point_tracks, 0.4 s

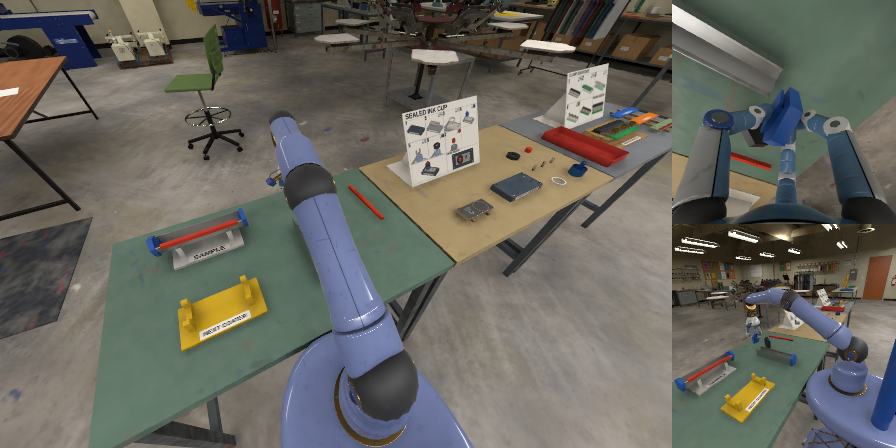R -136 -94 855, 4 71 70, -44 -62 65, 13, tips 0 -22 145, 5 10 141, -5 10 141. Base. Camera 1528, 0 -69 -72
0: (289.9, 165.5, 0.771)
1: (297.5, 198.4, 0.844)
2: (294.2, 193.2, 0.866)
3: (0.000, -0.022, 0.145)
4: (0.005, 0.010, 0.141)
5: (-0.005, 0.010, 0.141)
base: (0.000, 0.000, 0.000)

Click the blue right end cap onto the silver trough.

0: (288.9, 168.5, 0.782)
1: (297.4, 201.7, 0.852)
2: (292.2, 194.3, 0.882)
3: (0.000, 0.015, 0.120)
4: (-0.022, -0.013, 0.110)
5: (0.023, -0.013, 0.111)
